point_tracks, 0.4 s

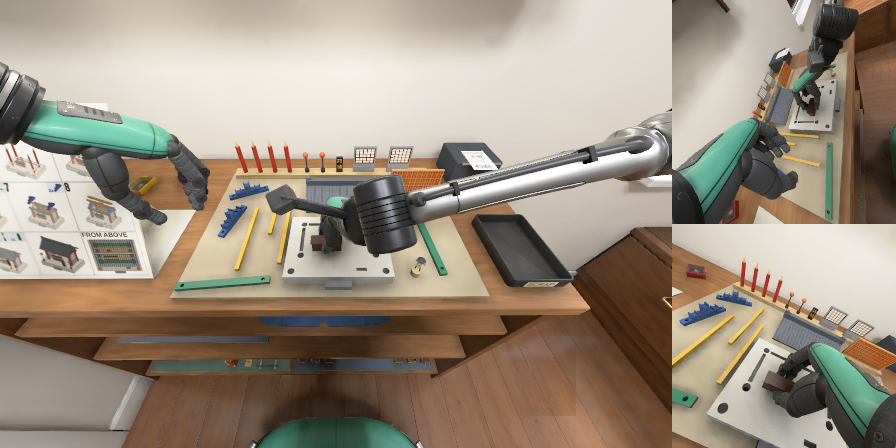R -18 34 428, -27 64 72, 1 -75 66, 11, tips 15 34 124, 23 60 125, 6 60 125, -10 43 56, -22 42 51. L -210 -22 296, 0 68 73, -76 47 -44, 30, tips 15 -24 124, 21 -69 125, 4 -69 125, -12 -70 122, -28 -72 109. Base. Head 0 33. Camera 389, 0 -68 -73
0: (344.1, 195.3, 0.342)
1: (325.1, 247.6, 0.418)
2: (325.7, 234.5, 0.439)
3: (0.015, 0.034, 0.124)
4: (0.023, 0.060, 0.125)
5: (0.006, 0.060, 0.125)
6: (-0.010, 0.043, 0.056)
7: (-0.022, 0.042, 0.051)
10: (108.9, 111.0, 0.208)
11: (154.7, 214.8, 0.285)
12: (195.6, 198.0, 0.307)
13: (0.015, -0.024, 0.124)
14: (0.021, -0.069, 0.125)
15: (0.004, -0.069, 0.125)
16: (-0.012, -0.070, 0.122)
17: (-0.028, -0.072, 0.109)
base: (0.000, 0.000, 0.000)
head: (0.000, 0.570)

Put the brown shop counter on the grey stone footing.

0: (344.3, 195.5, 0.342)
1: (325.2, 249.5, 0.416)
2: (325.9, 233.1, 0.442)
3: (0.015, 0.030, 0.124)
4: (0.024, 0.065, 0.125)
5: (0.006, 0.065, 0.125)
7: (-0.021, 0.042, 0.051)
10: (109.0, 110.9, 0.208)
11: (154.7, 214.8, 0.285)
12: (195.7, 197.9, 0.307)
13: (0.015, -0.025, 0.124)
14: (0.021, -0.070, 0.125)
head: (-0.001, 0.569)
